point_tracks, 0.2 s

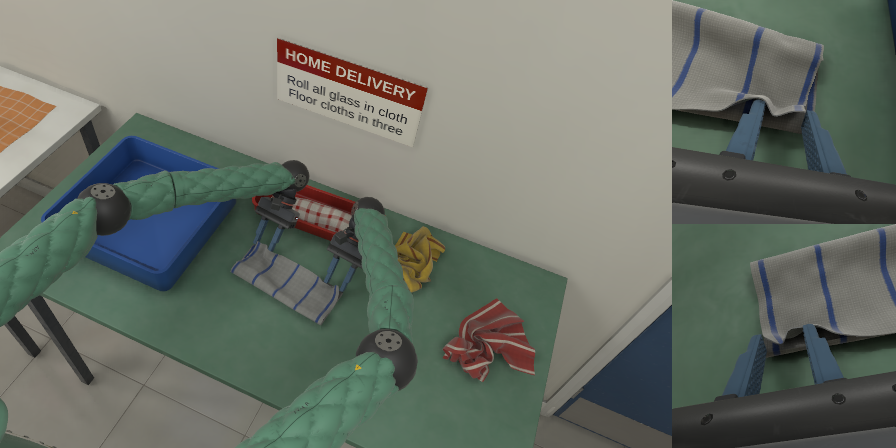R -1 159 1486, -41 90 17, -86 -44 27, 38. L -201 55 1548, -40 90 16, -86 -43 27, 38. Camera 2140, 8 -62 -78
0: (353.2, 242.1, 1.467)
1: (344.0, 286.8, 1.479)
2: (325.6, 276.7, 1.494)
10: (280.0, 204.1, 1.529)
11: (255.0, 238.2, 1.556)
12: (272.0, 247.3, 1.541)

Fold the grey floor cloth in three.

0: (355.4, 238.8, 1.453)
1: (346.9, 283.4, 1.473)
2: (328.4, 273.2, 1.488)
10: (278.7, 198.9, 1.517)
11: (255.0, 233.0, 1.553)
12: (272.0, 242.1, 1.537)
